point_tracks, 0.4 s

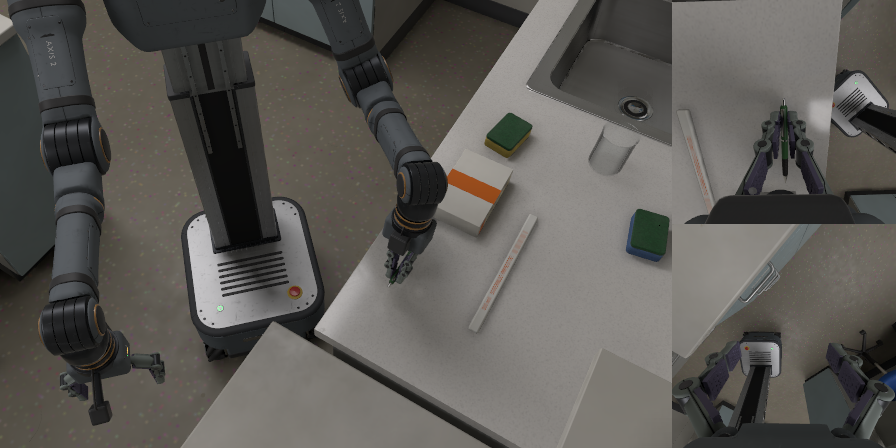R -337 256 1001, 0 55 83, -97 19 -13, 106. L 113 87 1167, -10 66 75, -85 -45 28, 8. Camera 1079, 0 -55 -83
0: (98.1, 356.2, 0.901)
1: (162.0, 375.7, 1.009)
2: (81.2, 393.7, 0.993)
10: (408.3, 227.6, 1.078)
11: (389.5, 266.4, 1.171)
12: (403.0, 273.6, 1.163)

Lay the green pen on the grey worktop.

0: (97.8, 355.4, 0.901)
1: (161.8, 374.9, 1.009)
2: (81.1, 393.0, 0.993)
10: (412.0, 263.3, 1.063)
11: (395.4, 301.4, 1.154)
12: (405.1, 306.6, 1.149)
